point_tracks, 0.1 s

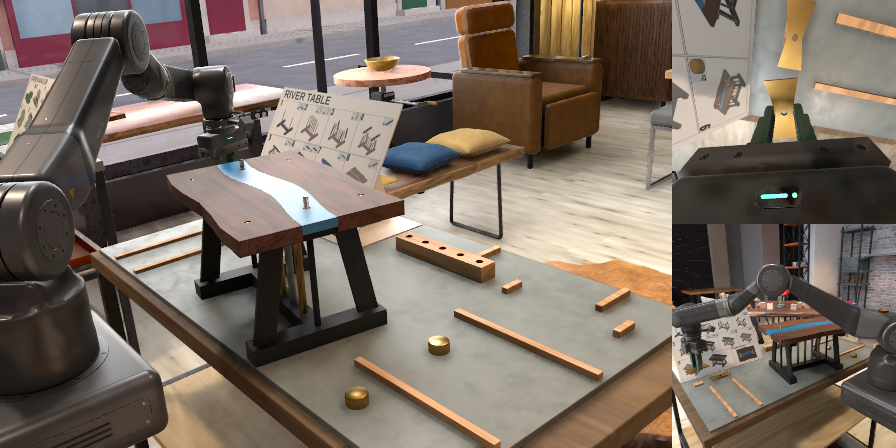R -243 -93 1546, 8 93 35, -59 33 -74, 25. Base. Camera 532, -8 -93 -35
0: (220.3, 130.2, 1.504)
1: (234.7, 179.3, 1.563)
2: (220.7, 185.0, 1.529)
base: (0.000, 0.000, 0.000)

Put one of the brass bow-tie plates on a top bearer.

0: (219.5, 114.3, 1.461)
1: (229.5, 166.9, 1.511)
2: (224.7, 169.4, 1.494)
